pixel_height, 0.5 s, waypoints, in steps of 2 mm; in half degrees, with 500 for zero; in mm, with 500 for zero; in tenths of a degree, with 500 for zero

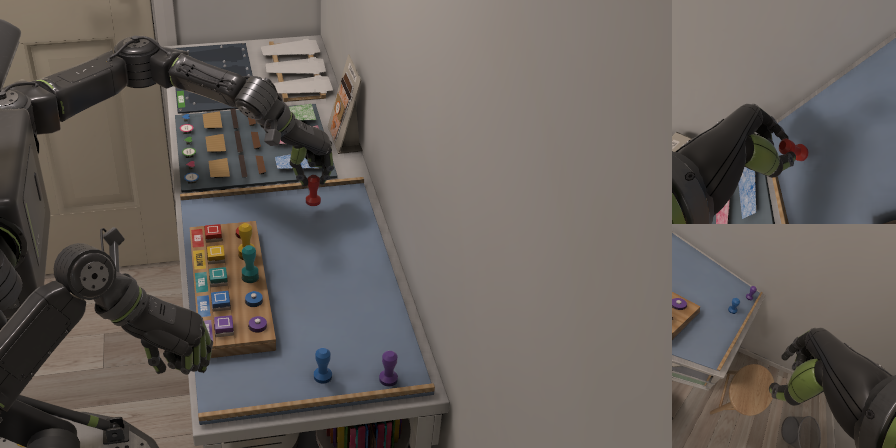R -211 1017 951, 0 100 0, 100 0 4, 27, tips 15 18 124, 15 76 126, 6 43 74, -10 40 66, -22 39 59. L -32 1148 1588, 2 100 0, -99 2 -17, 9, tips 15 -30 124, 15 -64 125, 7 -44 65, -10 -41 58, -21 -40 52. Base. Camera 2046, 1 62 78, 100 -1 0

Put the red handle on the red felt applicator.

R180364514500499500501t500500500i501500500m500500499r500500500l500500500 L268189459499500502491t501487497i502512496m500499498r500499498l500500499 B500500500
